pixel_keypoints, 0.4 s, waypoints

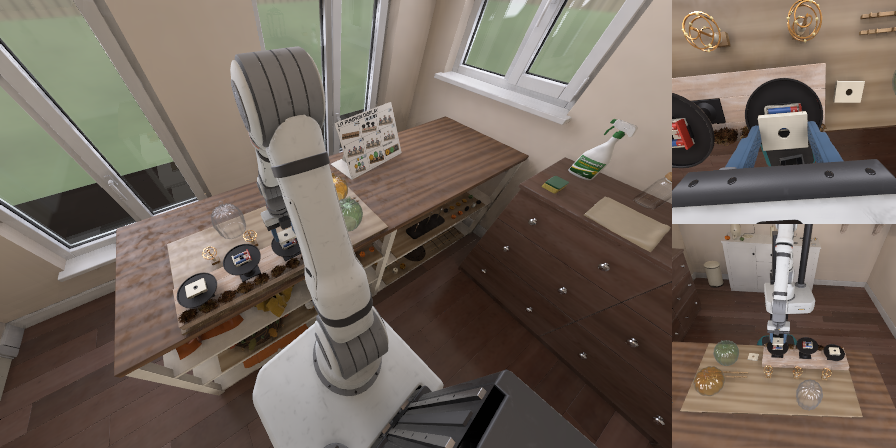R -179 35 805, 0 65 76, 85 -39 34, 57. Base. Head -40 49. Camera 791, 0 -66 -76

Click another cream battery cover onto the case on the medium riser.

R444483517441522518458511513 B500500500
